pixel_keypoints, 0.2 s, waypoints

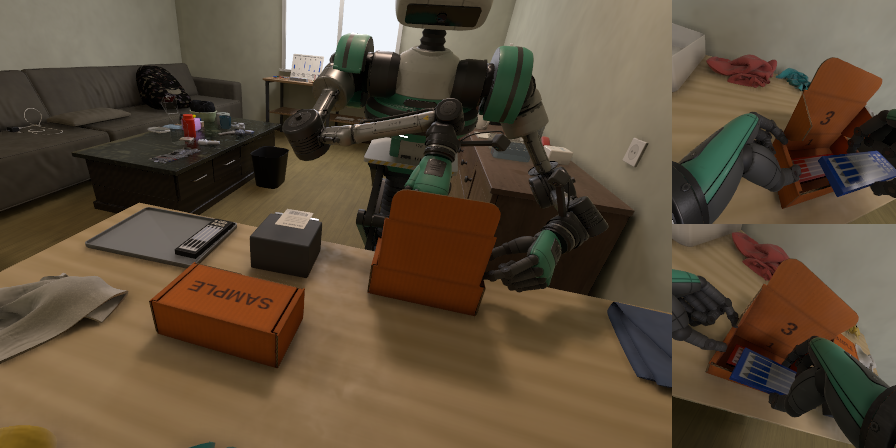R 180 9 667, -8 87 48, -39 41 -82, 27, tips 15 18 124, 15 75 125, 7 45 63, -10 42 56, -22 42 51. L 273 82 621, -87 33 37, 22 -42 88, 22, tips 20 -21 124, 19 -73 125, 6 -44 72, -10 -41 64, -21 -39 58. Base. Camera 412, 8 -88 -46

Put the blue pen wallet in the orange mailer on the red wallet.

R609424487596506479594516498t501520496i502480496m500500500r500500500l500500500 L715545510642562516646584511t495502500i497499500m500500500r500500499l499500499
